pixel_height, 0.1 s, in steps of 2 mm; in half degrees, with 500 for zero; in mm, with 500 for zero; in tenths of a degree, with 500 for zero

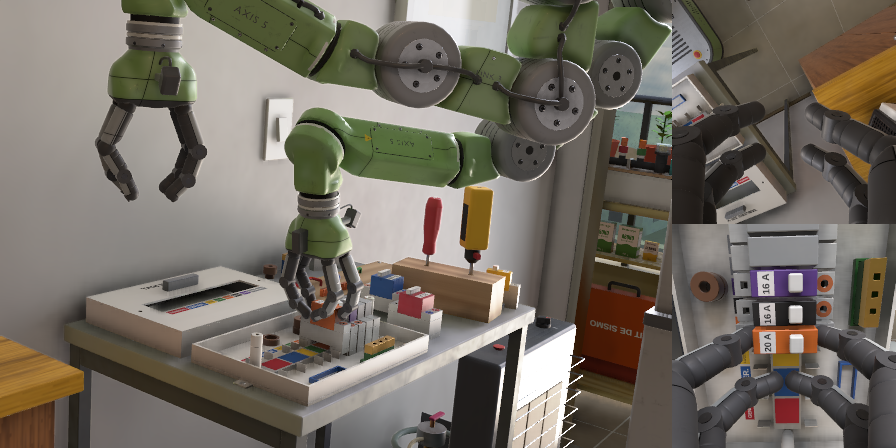R 6 401 1273, 7 99 11, 81 1 -59, 39, tips 19 -26 147, 18 29 146, -18 8 141, -18 -9 141. L -194 184 996, 0 100 0, -93 0 -37, 29, tips 18 23 146, 18 -22 146, -18 -22 146, -18 22 146. Base. Camera 1313, 2 21 98, 100 -8 0

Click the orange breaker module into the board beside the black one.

R318312453500500500484t500525491i500463484m500487493r500512494 L148185564500500500501t500500500i500500500m500500500r500501500 B500500500
